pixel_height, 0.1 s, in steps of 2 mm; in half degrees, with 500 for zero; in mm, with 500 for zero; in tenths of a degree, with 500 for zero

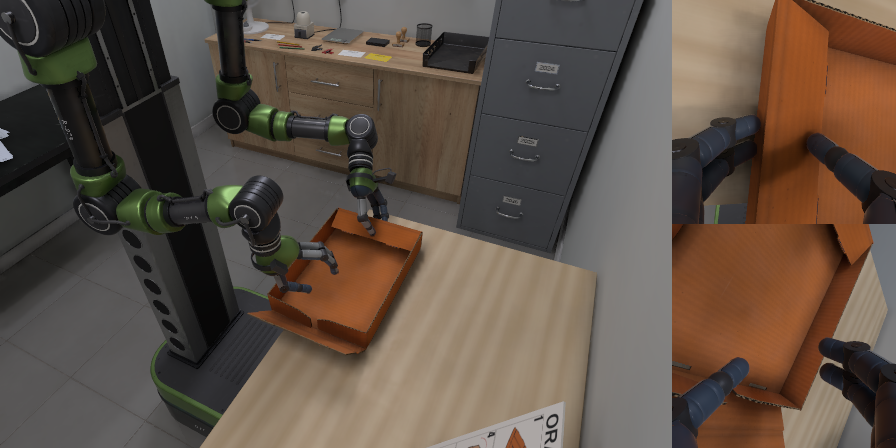R -62 689 652, 64 75 18, 72 -66 19, 57, tips 0 -37 146, 12 36 147, -12 37 147. L 74 749 878, 27 88 -39, -44 -25 -86, 38, tips 0 27 145, 12 -27 147, -12 -29 147. Base. Camera 1595, -2 64 76, 100 4 0

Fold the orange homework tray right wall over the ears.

R284273454501500496493t500505499i500496499m500495499 L375225422501500500485t500496500i500500500m500504499 B500500500
